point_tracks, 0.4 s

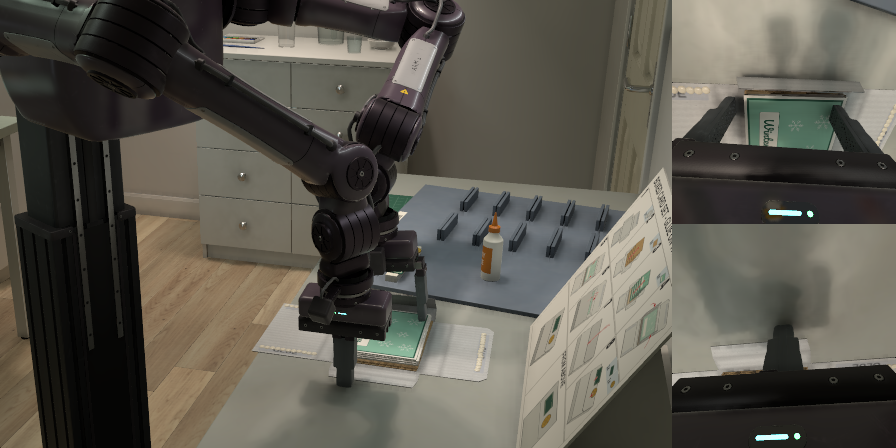R 12 198 1135, 0 91 40, -97 -10 23, 0. L 71 130 1295, 11 94 33, 96 -2 -27, 104. Base. Camera 600, 2 -93 -36
0: (344.4, 293.5, 1.087)
1: (351.8, 375.6, 1.133)
2: (336.9, 373.5, 1.138)
10: (375.3, 235.0, 1.256)
11: (424.1, 310.6, 1.278)
12: (342.8, 310.1, 1.311)
base: (0.000, 0.000, 0.000)

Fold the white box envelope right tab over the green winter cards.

0: (343.8, 296.4, 1.079)
1: (351.2, 377.4, 1.129)
2: (336.2, 375.2, 1.133)
10: (375.6, 239.8, 1.258)
11: (424.3, 315.1, 1.281)
12: (342.7, 314.5, 1.313)
base: (0.000, 0.000, 0.001)
